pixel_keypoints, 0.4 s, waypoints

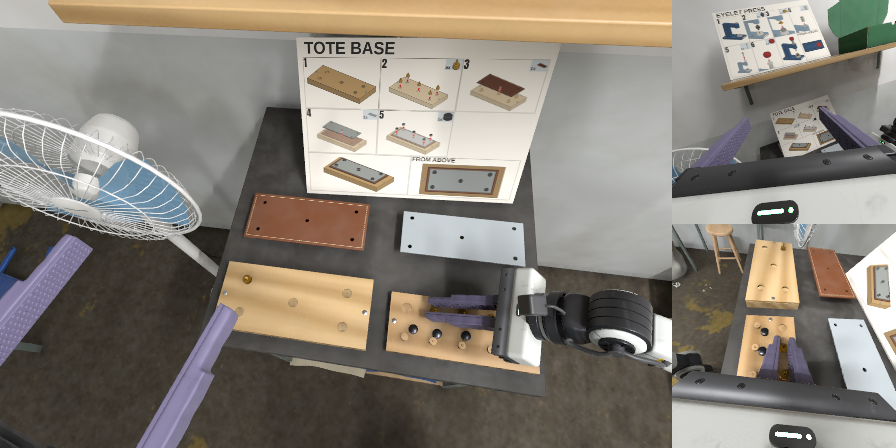R 173 148 642, -64 12 76, 28 -88 38, 15. L -148 49 285, 39 -82 42, 92 36 -16, 128. Base. Camera 691, -8 -42 -90

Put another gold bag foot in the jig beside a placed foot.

R667623436594627448595610440 B500500500
